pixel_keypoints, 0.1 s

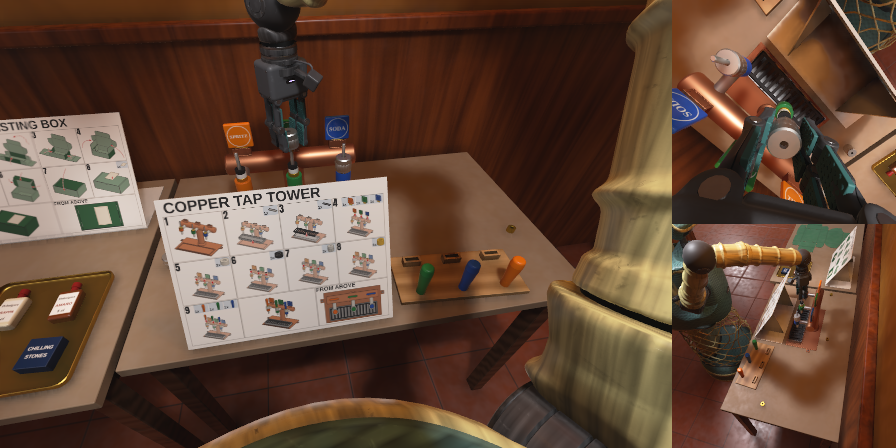R -97 -182 631, 0 72 69, -77 45 -46, 33. Base. Camera 1322, 0 -72 -69

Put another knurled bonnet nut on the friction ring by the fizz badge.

R446291519457377504450381529 B500500500
